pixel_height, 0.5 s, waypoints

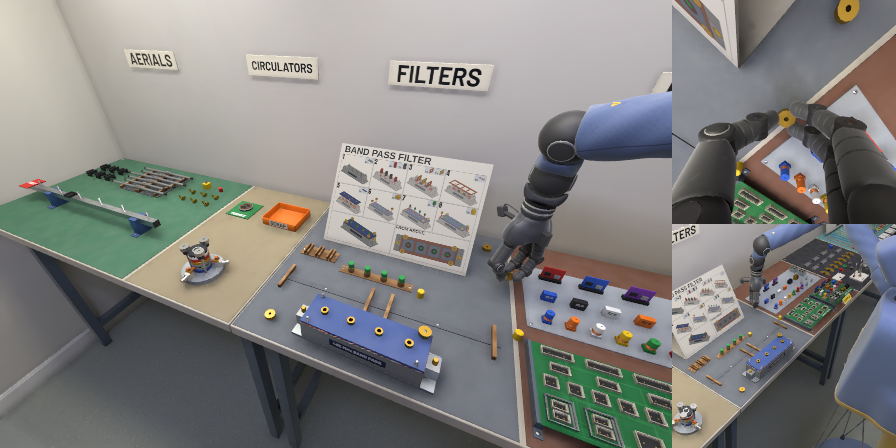R 428 526 543, 0 100 1, 94 0 33, 12, tips 0 -18 176, 15 16 177, -15 16 177. Camera 576, 0 57 82, 100 1 0

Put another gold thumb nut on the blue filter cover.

R489259113501478500488t500510496i500490496m500493498
